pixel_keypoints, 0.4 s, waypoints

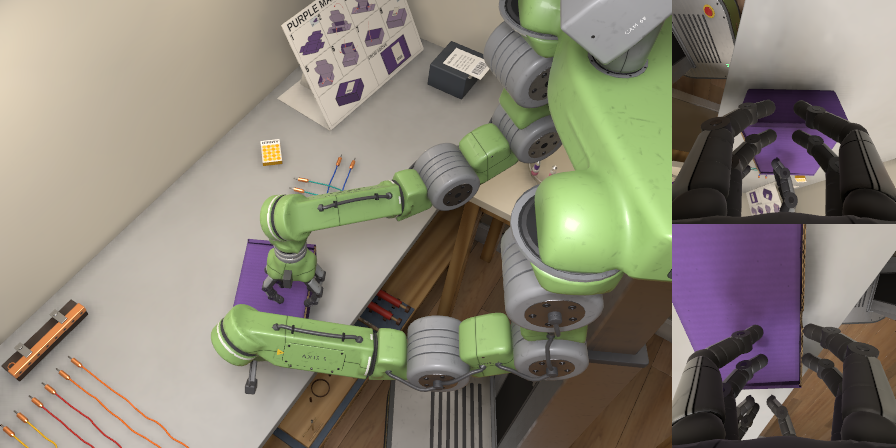R -83 138 1325, 0 59 81, 99 10 -8, 41, tips 19 -29 147, 18 28 147, -18 28 146, -18 -27 147. L -134 235 1269, 5 24 97, -99 -9 8, 19, tips 19 17 146, 18 -17 146, -18 -16 147, -18 18 147. Base. Camera 2043, 0 -58 -81

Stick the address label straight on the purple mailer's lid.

R446480520439534516460548506t500506500i500497500m500497501r500503500 L410656475412680471427680473t500495499i500506498m500508498r500492498 B500500500
